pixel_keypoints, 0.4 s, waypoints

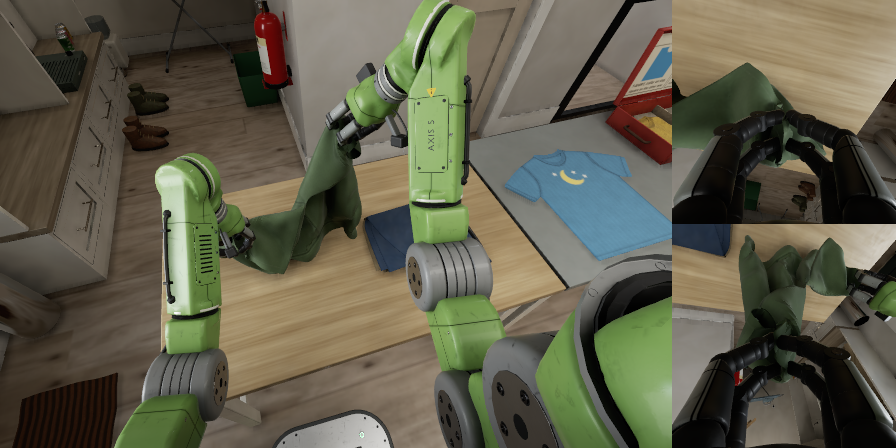R 15 -179 621, -45 21 87, -77 39 -50, 0, tips 19 -12 146, 18 0 139, -18 8 144, -18 -8 144. L -230 48 735, 2 46 89, -89 42 -20, 0, tips 19 8 144, 18 -6 142, -18 -10 144, -18 7 143. Base. Camera 1651, 0 -59 -81

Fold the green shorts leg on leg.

R538304487509355492501359492t499532479i500470479m500459468r500539471 L351472432372512446380507445t500473483i500537473m500541470r500462471 B500500500
